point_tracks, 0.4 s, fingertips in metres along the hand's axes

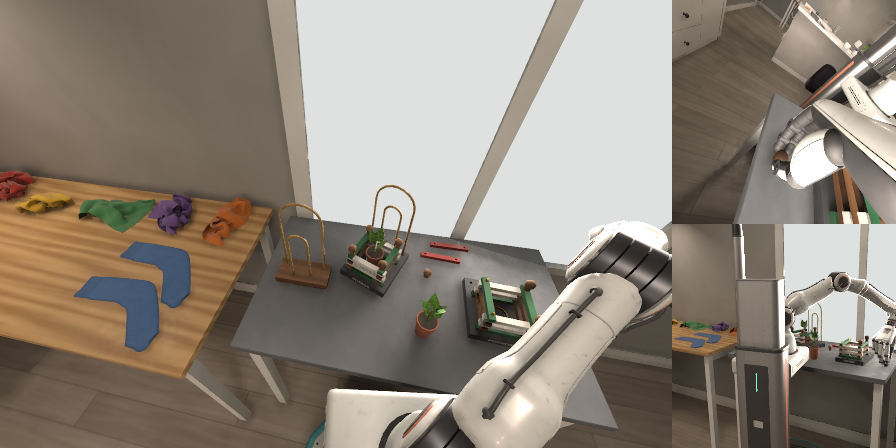R 673 317 759, 0 71 70, -39 64 -66, 16, tips 22 47 176, 33 82 178, 9 86 178, -14 57 88, -30 57 79. Base. Camera 792, 0 -71 -70
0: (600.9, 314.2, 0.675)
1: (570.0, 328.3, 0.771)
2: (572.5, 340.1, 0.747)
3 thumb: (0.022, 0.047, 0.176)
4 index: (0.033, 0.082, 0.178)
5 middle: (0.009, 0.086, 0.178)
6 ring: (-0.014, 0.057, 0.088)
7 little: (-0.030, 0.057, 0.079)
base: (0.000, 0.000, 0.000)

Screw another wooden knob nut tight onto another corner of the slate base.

0: (601.9, 313.6, 0.672)
1: (571.3, 330.2, 0.763)
2: (572.8, 337.2, 0.749)
3 thumb: (0.022, 0.055, 0.174)
4 index: (0.033, 0.079, 0.176)
5 middle: (0.009, 0.081, 0.176)
6 ring: (-0.015, 0.058, 0.082)
7 little: (-0.030, 0.058, 0.074)
